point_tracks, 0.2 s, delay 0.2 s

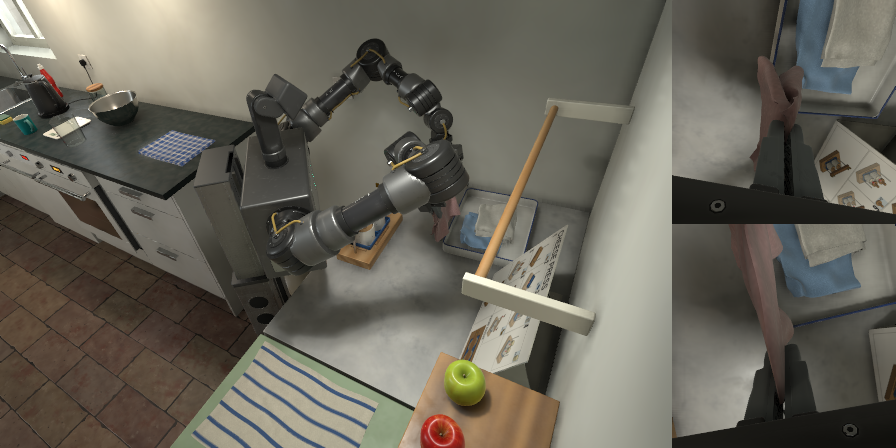R 308 -31 1241, 48 52 71, 81 5 -59, 4. L 354 -130 1298, 24 88 41, 81 5 -58, 3. Base. Camera 1026, -14 -74 -66
0: (423.1, 190.0, 1.157)
1: (432.2, 212.6, 1.248)
2: (439.7, 212.9, 1.234)
10: (440.9, 146.5, 1.249)
11: (449.4, 182.4, 1.291)
12: (442.5, 182.5, 1.305)
base: (0.000, 0.000, 0.000)

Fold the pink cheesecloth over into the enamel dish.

0: (446.0, 186.3, 1.156)
1: (457.3, 209.3, 1.241)
2: (464.7, 209.0, 1.226)
10: (462.4, 143.6, 1.250)
11: (473.8, 179.0, 1.285)
12: (466.6, 179.6, 1.300)
